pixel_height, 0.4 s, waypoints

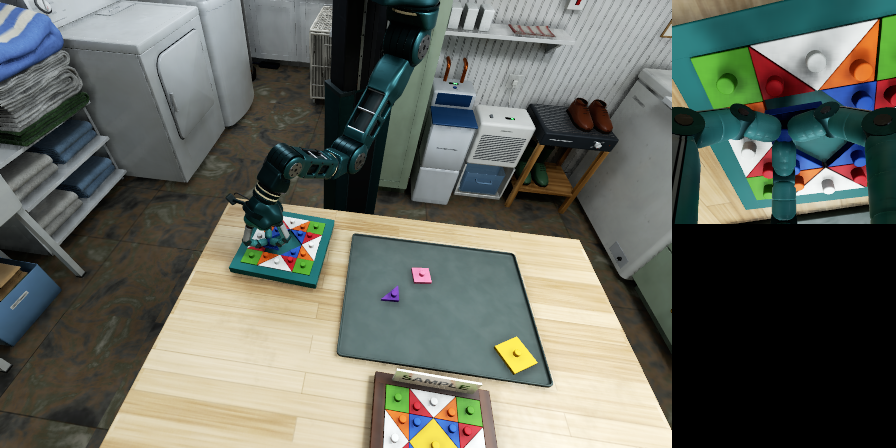R -153 681 570, 0 100 0, 80 0 61, 8, tips 0 -12 136, 11 6 136, -12 7 136. Base. Camera 732, 3 73 69, 100 -4 0

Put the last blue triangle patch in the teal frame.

R268245039500498500492t500512491i482491483m518489484 B500500500
